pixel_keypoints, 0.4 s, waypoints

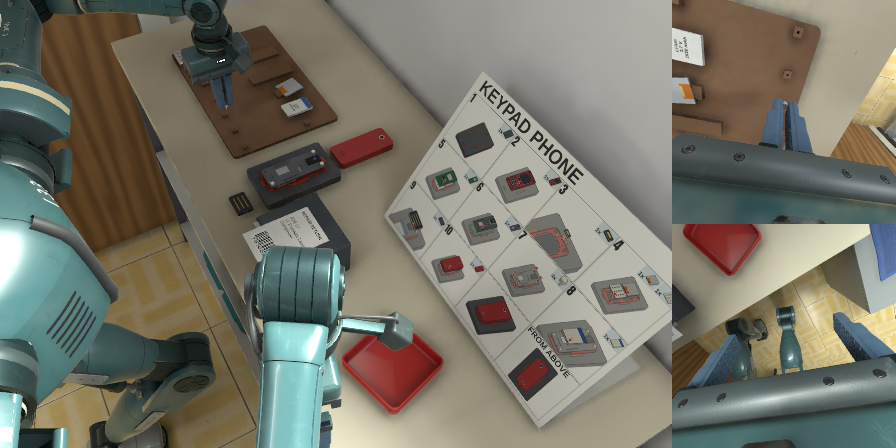R -30 174 646, 0 60 80, 21 78 -58, 110. L -210 -234 1136, 0 60 80, -87 39 -30, 5. Base. Camera 841, 0 -60 -80

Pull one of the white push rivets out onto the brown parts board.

R467665500 L375238532380317530390311529
